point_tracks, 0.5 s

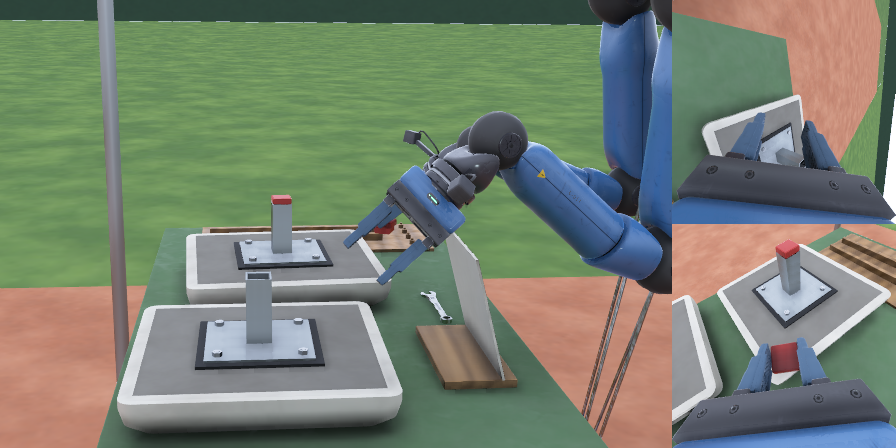R 91 -15 1718, -72 55 41, 34 -23 91, 37. L 42 43 1162, -74 67 -4, -67 -74 8, 52. Base. Camera 587, 1 -97 -25
0: (432.4, 178.5, 1.669)
1: (378.8, 218.5, 1.693)
2: (387.7, 211.8, 1.744)
10: (437.7, 193.8, 1.167)
11: (349.0, 236.1, 1.165)
12: (387.3, 278.1, 1.159)
base: (0.000, 0.000, 0.000)

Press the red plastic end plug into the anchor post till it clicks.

0: (403.8, 171.1, 1.549)
1: (348.7, 214.4, 1.572)
2: (350.2, 211.7, 1.591)
10: (437.8, 193.8, 1.167)
11: (349.1, 236.1, 1.165)
12: (387.4, 278.1, 1.159)
